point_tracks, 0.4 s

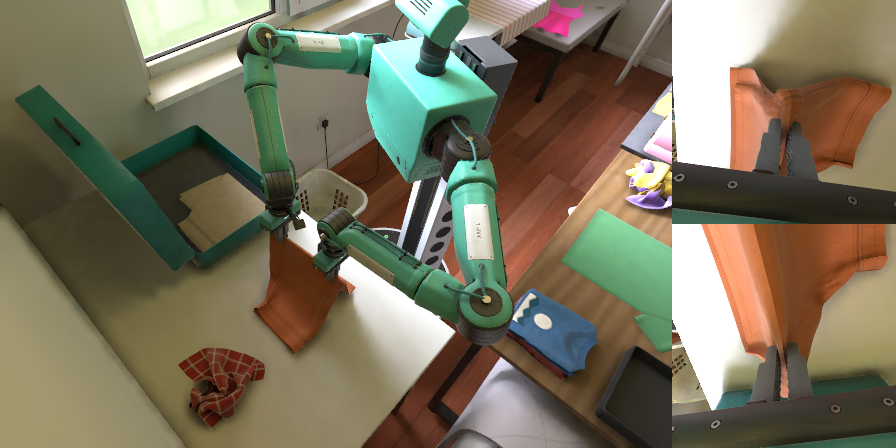R -156 36 1220, -6 64 77, -66 55 -51, 8. L -10 138 1146, -5 64 77, -67 55 -50, 8. Base. Camera 1896, 5 -63 -77
0: (279.1, 207.9, 1.128)
1: (284.4, 232.7, 1.227)
2: (277.5, 238.1, 1.213)
10: (333.7, 247.8, 1.054)
11: (328.0, 277.1, 1.139)
12: (334.8, 270.8, 1.153)
base: (0.000, 0.000, 0.000)

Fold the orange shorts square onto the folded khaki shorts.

0: (276.4, 189.5, 1.079)
1: (281.8, 217.2, 1.178)
2: (275.1, 222.2, 1.165)
10: (333.5, 230.1, 1.005)
11: (327.8, 261.8, 1.091)
12: (334.3, 256.1, 1.103)
